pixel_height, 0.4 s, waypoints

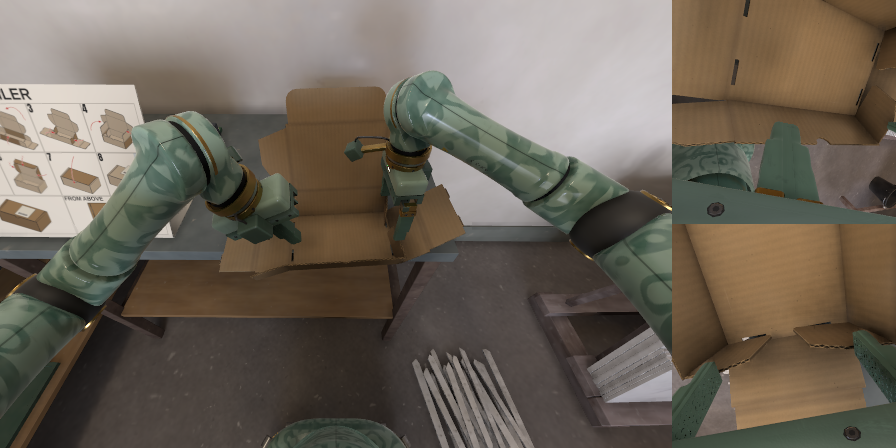R 113 380 335, 0 100 -2, -9 2 100, 109. L -73 350 253, 41 90 16, 90 -42 8, 0. Base. Head 0 52. Camera 465, 0 78 62, 100 0 0

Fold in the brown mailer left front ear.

R391213076499500500501 L280260108498504476501 B500500500 E500500
